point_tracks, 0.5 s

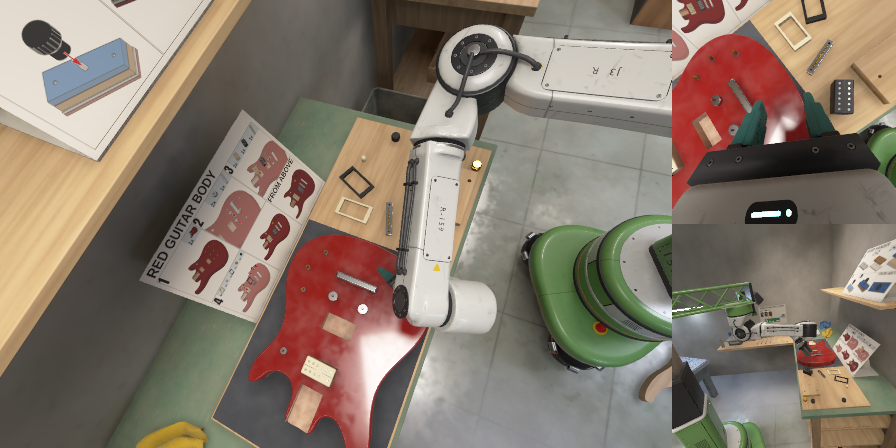R 125 85 698, -26 -16 95, 77 -63 11, 52. Base. Camera 1678, -18 -35 -92
0: (423.9, 282.0, 0.584)
1: (381.5, 274.6, 0.694)
2: (407.4, 252.5, 0.702)
base: (0.000, 0.000, 0.000)

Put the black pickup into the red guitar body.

0: (449.9, 243.6, 0.631)
1: (410.9, 236.7, 0.747)
2: (438.9, 221.2, 0.748)
